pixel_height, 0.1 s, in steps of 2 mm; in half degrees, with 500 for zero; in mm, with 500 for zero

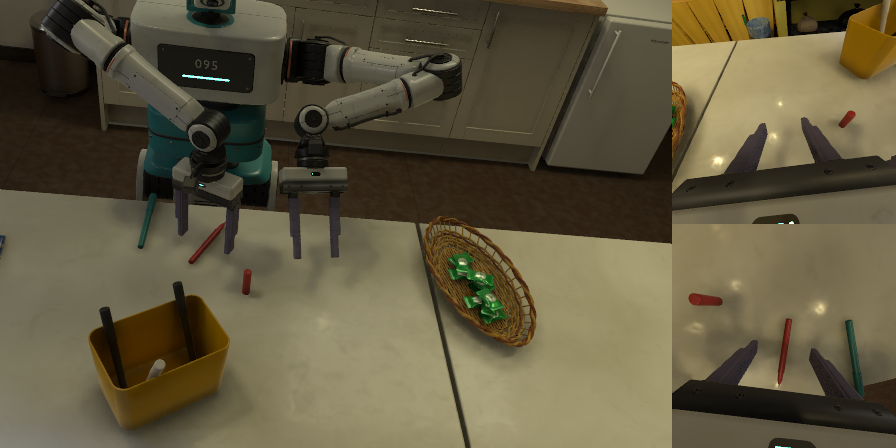R -130 924 1018, 0 100 0, -93 0 37, 96. L 93 875 956, 15 71 -69, -98 0 -21, 64. Camera 1855, 10 64 76, 99 -15 0

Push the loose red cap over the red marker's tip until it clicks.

R205241458500499500460 L315251490
